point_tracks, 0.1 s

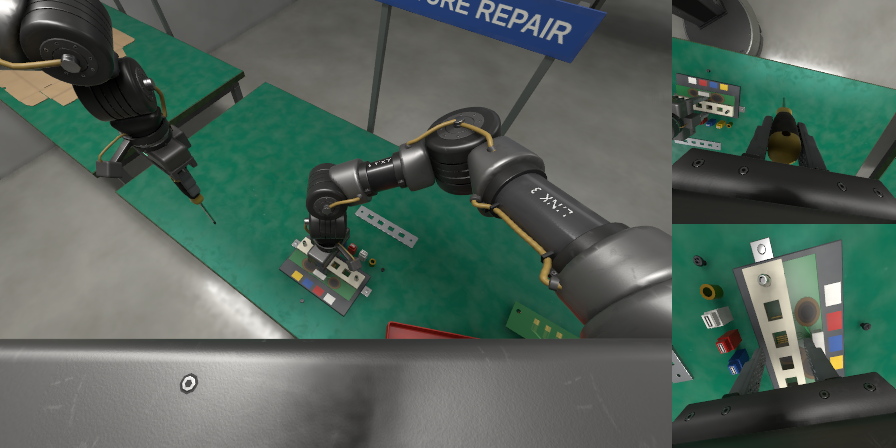R -16 98 756, 0 50 87, -58 71 -41, 54. L -301 -80 571, 0 50 86, -80 -51 30, 32. Base. Head 0 60. Camera 1529, 0 -50 -87
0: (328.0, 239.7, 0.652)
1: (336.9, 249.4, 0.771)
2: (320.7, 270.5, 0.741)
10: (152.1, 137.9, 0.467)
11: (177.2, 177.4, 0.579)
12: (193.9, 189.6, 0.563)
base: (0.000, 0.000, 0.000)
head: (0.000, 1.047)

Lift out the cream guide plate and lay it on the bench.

0: (327.9, 240.3, 0.654)
1: (336.8, 249.9, 0.773)
2: (320.6, 270.9, 0.743)
10: (151.5, 138.0, 0.467)
11: (181.8, 181.2, 0.574)
12: (188.2, 185.8, 0.568)
